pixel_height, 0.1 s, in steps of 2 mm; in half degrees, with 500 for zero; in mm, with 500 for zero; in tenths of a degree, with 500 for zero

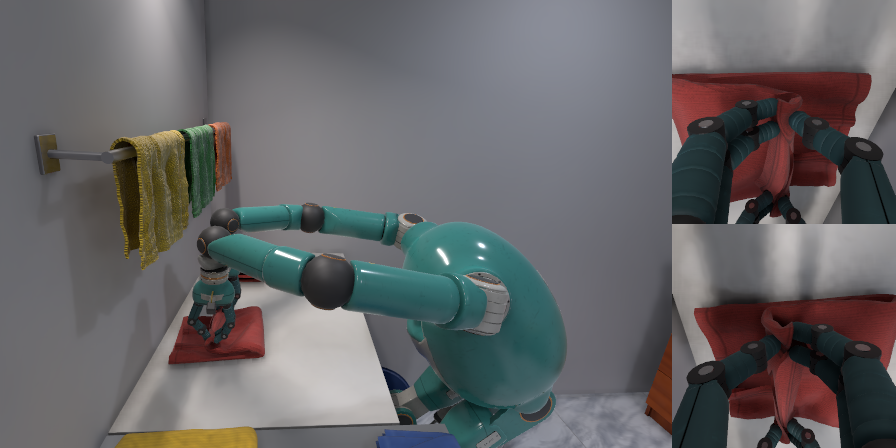R -279 520 892, -6 100 -5, 98 7 19, 6, tips 0 -11 144, 12 12 146, -12 12 146. L -258 518 757, -7 100 4, -98 -6 -18, 7, tips 0 13 144, 12 -11 145, -12 -11 146. Base. Camera 1356, 2 29 96, 100 -6 0

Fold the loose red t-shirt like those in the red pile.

R219304419499500501533t500481501i500514501m500516501 L211332420500500501533t500517501i500483501m500484500 B500500500
